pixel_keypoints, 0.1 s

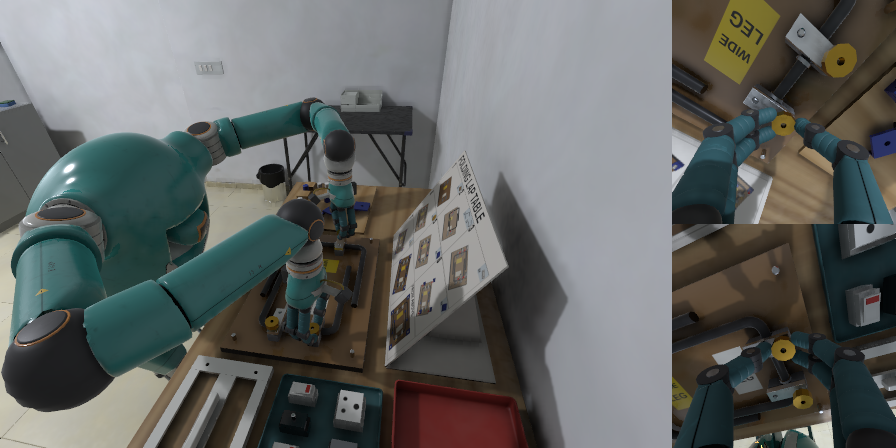R -44 194 623, 4 83 55, -45 51 -74, 20, tips 0 -22 146, 12 15 146, -12 16 146. L 15 17 885, 3 83 56, -40 -50 77, 19, tips 0 20 146, 12 -16 147, -12 -16 146. Base. Camera 563, -4 -83 -55

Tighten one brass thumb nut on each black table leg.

R470581499482639502469665496t500497500i500504500m500504500 L503449500501501503509515496t500503500i500497500m500497500 B500500500
